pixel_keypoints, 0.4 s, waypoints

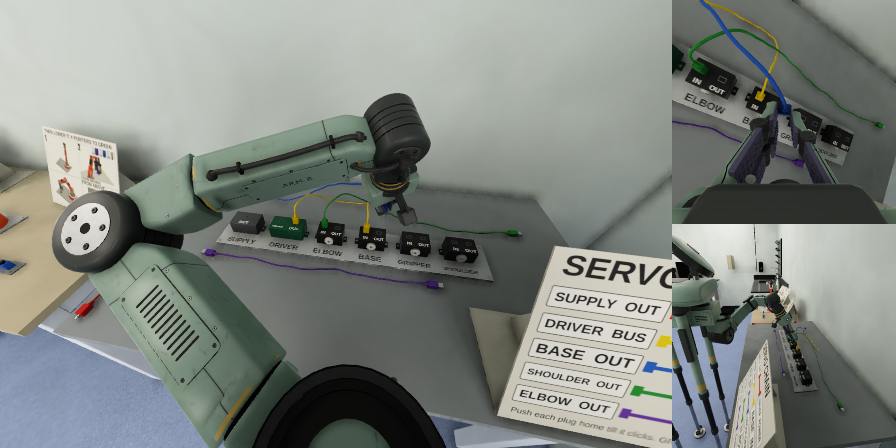R 111 -38 516, 16 29 94, 93 -37 -4, 15. Base. Camera 501, 0 -72 -70

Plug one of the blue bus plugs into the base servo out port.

R553463563542494552553490553
